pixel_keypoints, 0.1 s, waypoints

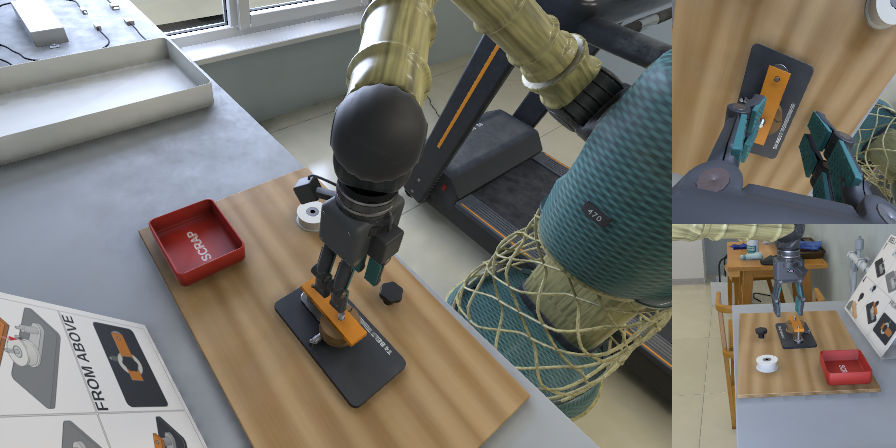R 17 73 536, -9 67 74, 72 -46 51, 52. Camera 1397, 10 -67 -73

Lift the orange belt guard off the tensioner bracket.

R505504495473614497515574494
